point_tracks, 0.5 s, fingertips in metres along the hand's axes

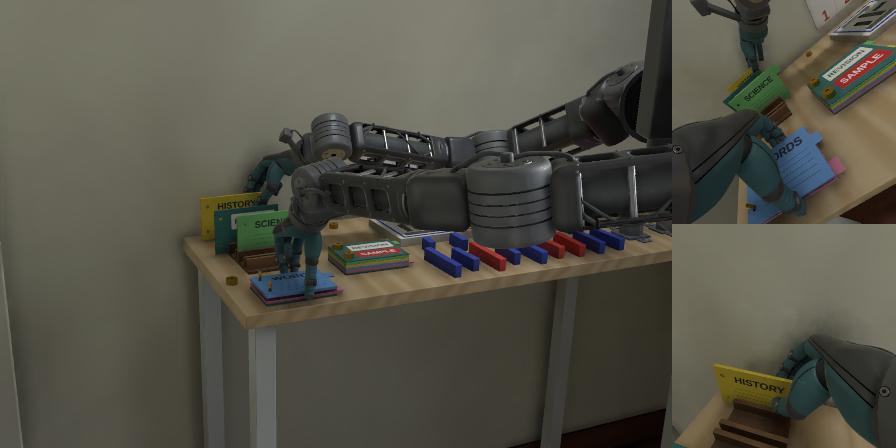R -162 -45 1673, -53 83 17, -36 -41 84, 22, tips 15 28 124, 23 65 125, 6 64 125, -10 40 66. L -62 94 1420, -7 95 31, 40 31 -86, 80, tips 14 2 125, 24 -93 126, 6 -93 125, -10 -43 56. Base. Camera 541, 2 -95 -30
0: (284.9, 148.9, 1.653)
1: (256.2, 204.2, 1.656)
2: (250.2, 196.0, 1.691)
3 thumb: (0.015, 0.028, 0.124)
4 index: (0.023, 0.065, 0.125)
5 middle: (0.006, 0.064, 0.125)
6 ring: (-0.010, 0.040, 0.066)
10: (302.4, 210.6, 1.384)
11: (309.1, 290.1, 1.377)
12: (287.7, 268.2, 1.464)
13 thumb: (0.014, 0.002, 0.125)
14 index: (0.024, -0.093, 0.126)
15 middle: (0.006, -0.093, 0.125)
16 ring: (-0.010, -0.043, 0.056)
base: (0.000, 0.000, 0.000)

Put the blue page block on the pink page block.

0: (284.7, 148.2, 1.655)
1: (256.3, 203.7, 1.657)
2: (250.0, 195.2, 1.693)
5 middle: (0.006, 0.069, 0.126)
10: (302.0, 211.9, 1.387)
11: (306.9, 289.5, 1.386)
12: (288.8, 270.8, 1.460)
13 thumb: (0.016, -0.014, 0.127)
14 index: (0.024, -0.086, 0.126)
15 middle: (0.006, -0.084, 0.124)
